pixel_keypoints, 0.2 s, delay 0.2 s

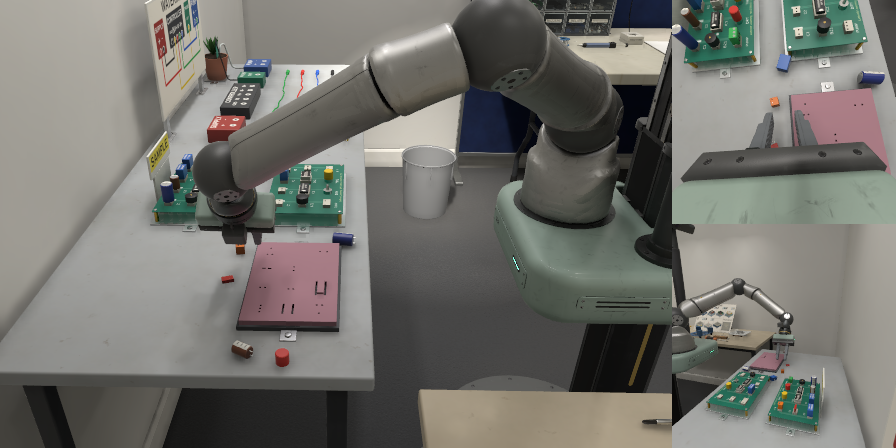R -148 20 963, -2 39 92, 100 4 0, 30. Base. Camera 559, 0 -87 -50

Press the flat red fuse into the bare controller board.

R395533467376565466407556480 B500500500
